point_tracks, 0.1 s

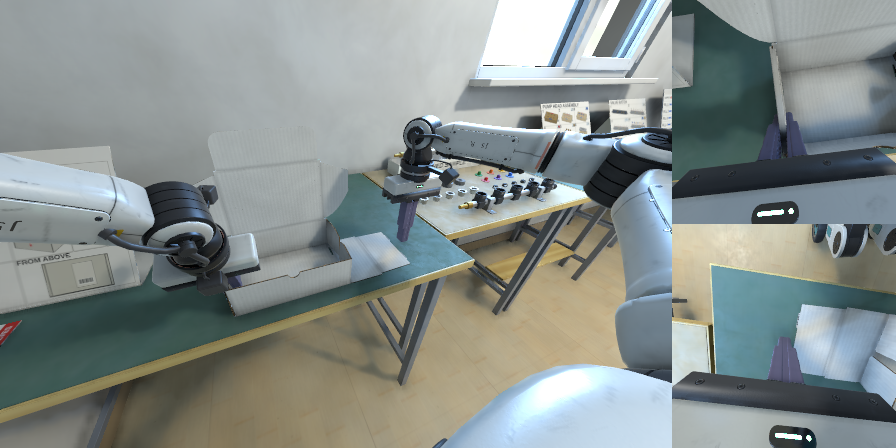R 177 31 597, 0 84 55, -94 19 -29, 0. L -207 128 450, -16 52 84, 94 -19 29, 9. Base. Head -32 33. Camera 384, 0 -84 -55
0: (409.6, 193.8, 0.531)
1: (404.8, 233.9, 0.600)
2: (398.4, 235.5, 0.594)
10: (214.7, 265.5, 0.349)
11: (239.8, 284.8, 0.455)
12: (224.5, 288.7, 0.446)
base: (0.000, 0.000, 0.000)
head: (-0.554, 0.581)

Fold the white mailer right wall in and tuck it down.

0: (409.4, 193.9, 0.532)
1: (404.7, 233.9, 0.601)
2: (398.3, 235.5, 0.595)
10: (216.8, 270.4, 0.356)
11: (238.8, 289.0, 0.459)
12: (228.3, 291.7, 0.454)
